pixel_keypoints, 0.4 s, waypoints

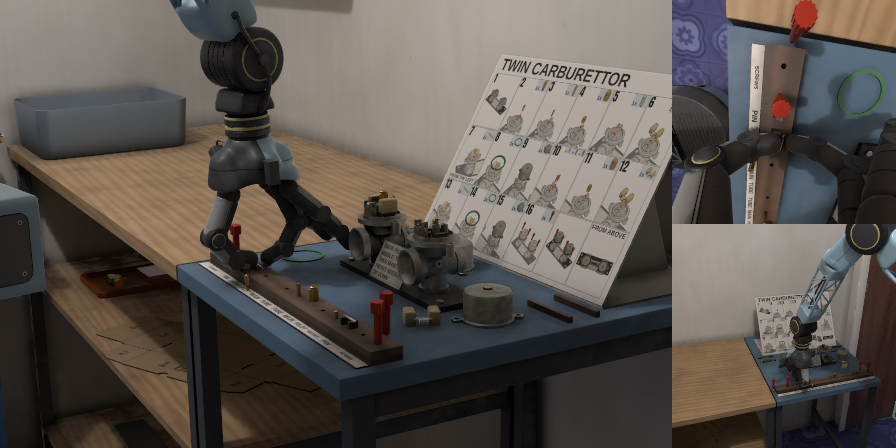R -102 53 1507, 7 96 27, 85 -20 49, 5, tips 0 -16 158, 30 125 157, 0 13 160, -30 124 157. Base. Camera 1232, -3 -97 -24

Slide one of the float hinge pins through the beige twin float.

R416430500417561501431557499t500505501i500500500m500494500r500501500 B499500500
